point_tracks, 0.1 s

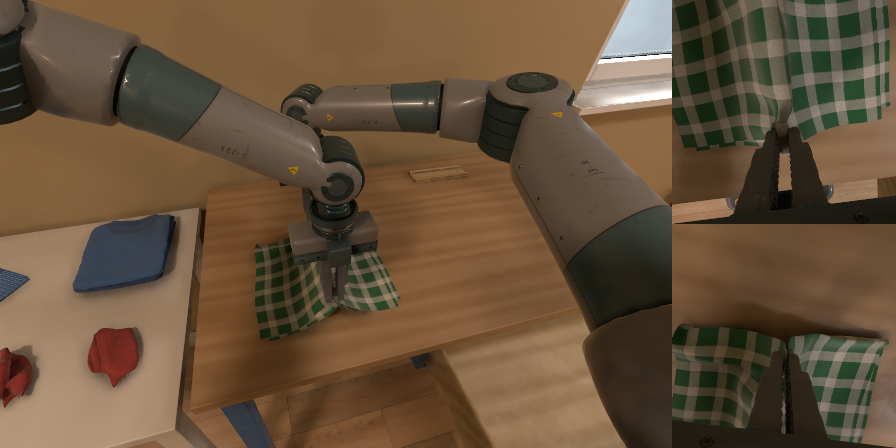R -54 -10 724, 0 75 66, 97 -17 19, 4. L -4 126 570, 0 75 66, 97 -17 19, 11. Base. Head -14 41. Camera 1385, 0 -75 -66
0: (308.8, 174.6, 0.645)
1: (306.5, 219.4, 0.722)
2: (316.8, 217.7, 0.727)
10: (332.4, 245.7, 0.490)
11: (340.9, 289.9, 0.573)
12: (324.3, 293.5, 0.567)
base: (0.000, 0.000, 0.000)
head: (-0.251, 0.720)

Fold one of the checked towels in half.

0: (308.9, 172.0, 0.641)
1: (306.3, 217.4, 0.718)
2: (317.2, 215.6, 0.723)
10: (332.2, 243.3, 0.487)
11: (338.3, 288.6, 0.569)
12: (326.5, 291.2, 0.564)
head: (-0.252, 0.721)
